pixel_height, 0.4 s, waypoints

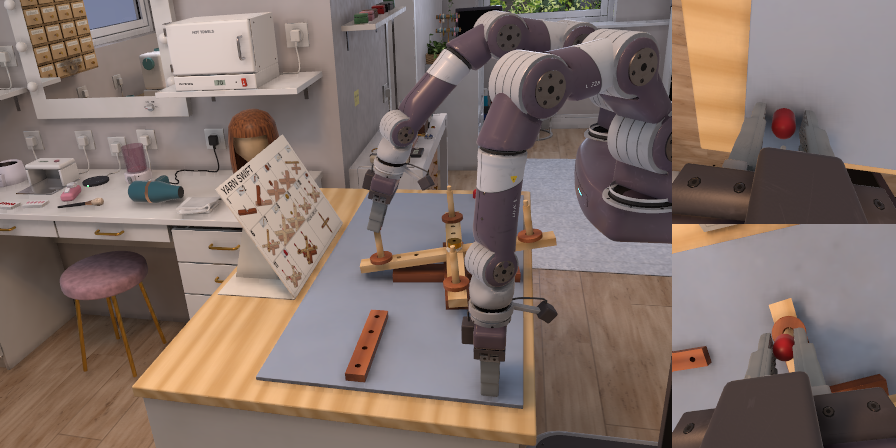R 42 556 1273, -27 96 7, 27 0 96, 22. L 205 681 861, 1 100 0, 27 0 96, 37. Base. Camera 703, -3 40 92, 100 8 0

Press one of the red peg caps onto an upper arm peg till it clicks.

R377222147500500498479 L489379022500500500500 B500500501
